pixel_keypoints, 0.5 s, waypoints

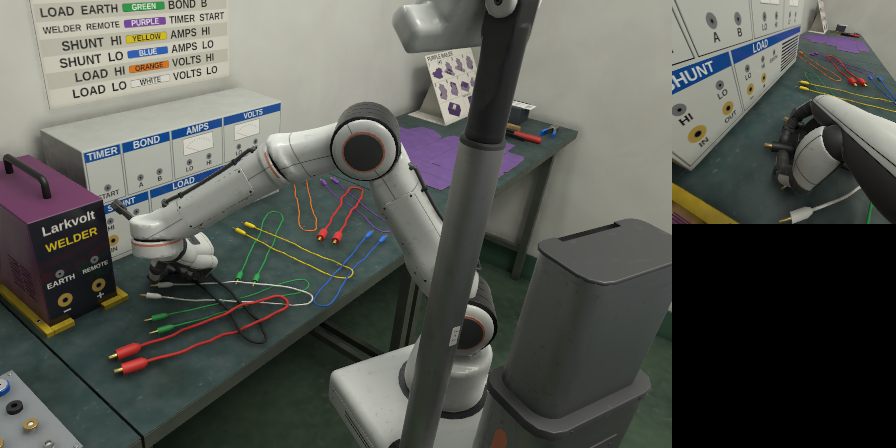R -379 111 1222, -47 60 64, 56 -36 75, 3, tips 24 48 154, 31 81 157, 9 62 94, -14 58 83, -30 58 75. Base. Camera 717, 8 -87 -49

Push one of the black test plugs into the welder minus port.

R348513480329563483334558479t503514494i497487493m500502493r500503495l499502495 B500500500
